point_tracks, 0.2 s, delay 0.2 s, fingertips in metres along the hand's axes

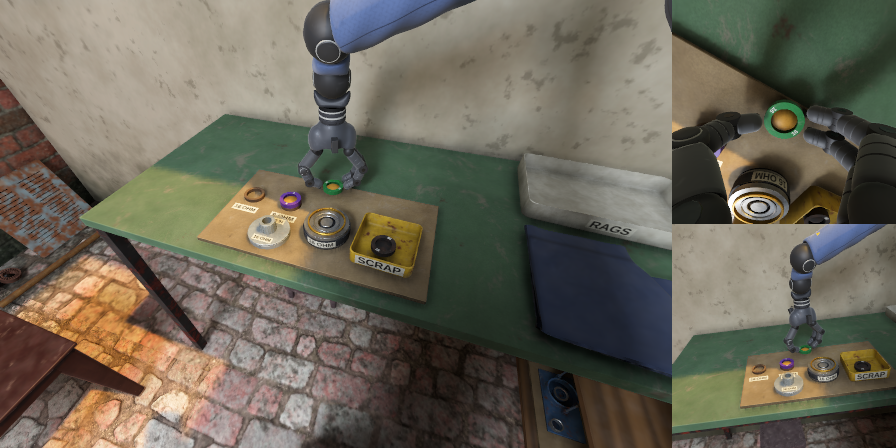R -8 -105 760, 0 71 70, 99 -9 9, 52, tips 0 -38 162, 15 37 164, -15 36 164. Camera 493, 0 -71 -71
0: (331.5, 142.1, 0.676)
1: (318.2, 184.4, 0.757)
2: (345.3, 182.3, 0.764)
3 thumb: (0.000, -0.038, 0.162)
4 index: (0.015, 0.037, 0.164)
5 middle: (-0.015, 0.036, 0.164)

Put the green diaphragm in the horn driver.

0: (331.8, 143.4, 0.677)
1: (318.4, 185.4, 0.758)
2: (345.6, 183.3, 0.765)
4 index: (0.015, 0.036, 0.164)
5 middle: (-0.015, 0.037, 0.164)
